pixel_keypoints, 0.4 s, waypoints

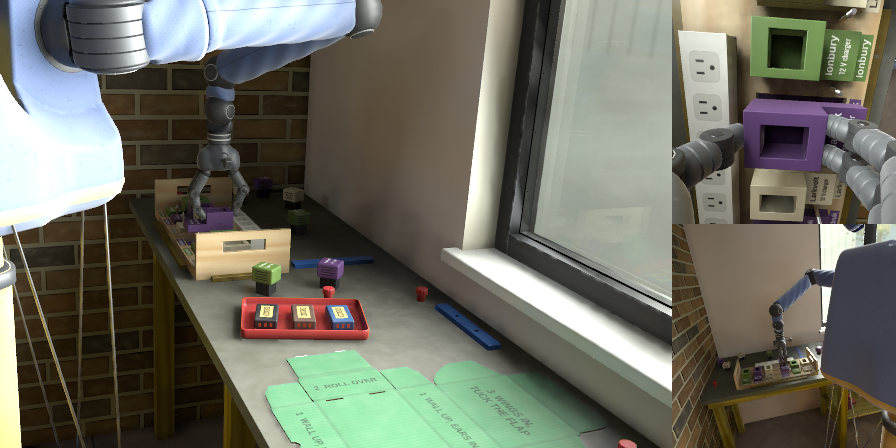R -313 -38 2009, -6 96 28, -92 5 -38, 66, tips 0 -44 176, 15 44 178, -15 44 178. Base. Camera 1518, 6 -96 -28

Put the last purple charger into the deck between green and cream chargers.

R382412500394477499369479502t500524495i500480496m500480496
